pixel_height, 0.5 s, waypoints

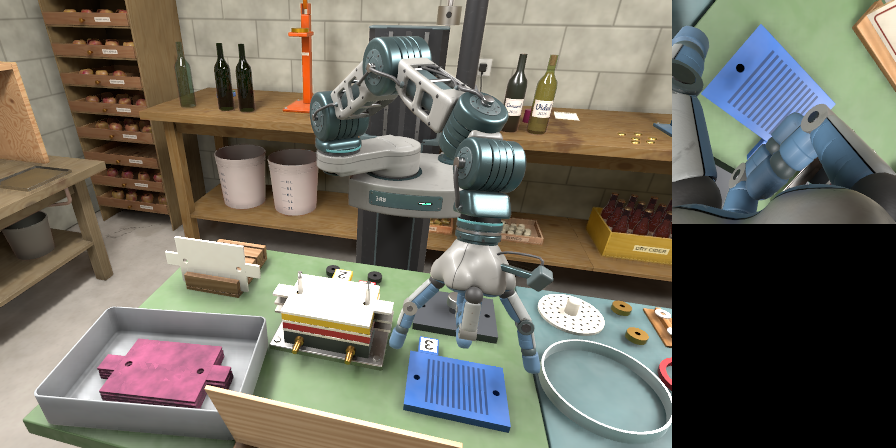R 182 434 428, -8 94 -33, -97 0 24, 160, tips 0 -94 157, -23 0 97, 0 91 157, 14 0 130. Base. Camera 510, 0 48 88, 100 -1 0

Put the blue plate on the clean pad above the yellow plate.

R455378017500500500499t500499500i499500501m500501500r502500498 B500500500
